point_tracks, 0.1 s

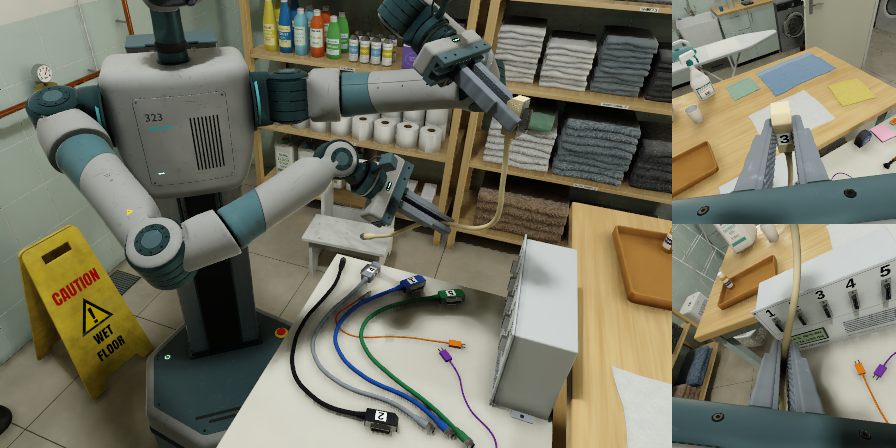R 215 2 967, 84 45 30, -38 88 -27, 8. L 272 -160 742, 61 75 -25, -72 40 -57, 19. Camera 821, 1 -81 -59
0: (395.0, 195.5, 0.930)
1: (445.8, 217.9, 0.970)
2: (441.3, 230.5, 0.963)
10: (460.4, 64.9, 0.772)
11: (507.5, 121.1, 0.731)
12: (520.5, 114.1, 0.753)

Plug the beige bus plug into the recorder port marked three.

0: (392.5, 195.6, 0.928)
1: (442.2, 220.4, 0.969)
2: (439.1, 229.2, 0.963)
10: (460.1, 67.9, 0.774)
11: (509.6, 123.1, 0.739)
12: (516.3, 119.5, 0.751)
